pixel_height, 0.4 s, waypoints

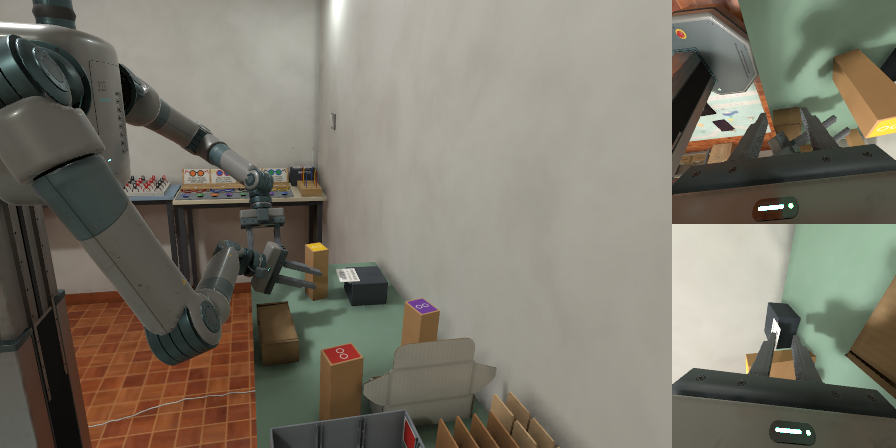R -48 515 1058, 82 40 41, -38 92 -14, 30. L -190 500 1115, 15 83 -54, 96 -1 26, 62. Base. Camera 619, 1 31 95, 100 -3 0

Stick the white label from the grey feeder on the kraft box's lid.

R324278090499502491500 L262247151527500508438 B500499500
